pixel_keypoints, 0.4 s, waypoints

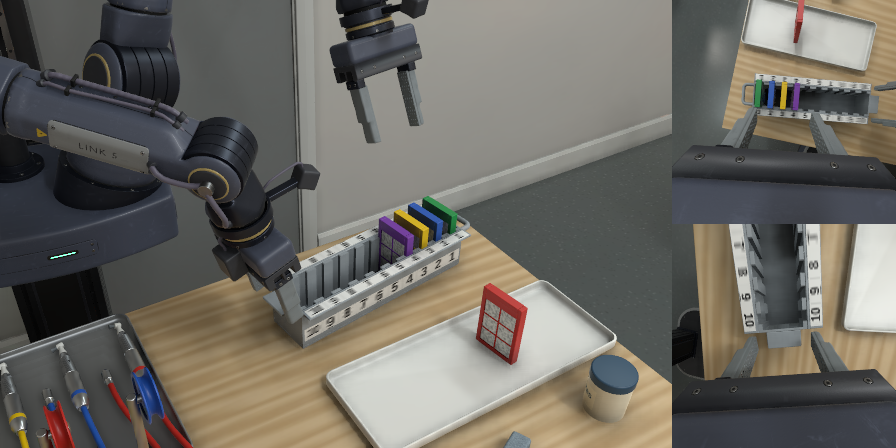R -76 89 893, 20 70 69, 62 46 -64, 66. L 77 -131 952, 26 93 27, -79 37 -50, 66. Camera 1486, 0 -82 -58

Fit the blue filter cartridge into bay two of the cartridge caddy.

R386416453 L534217500532366500580337500
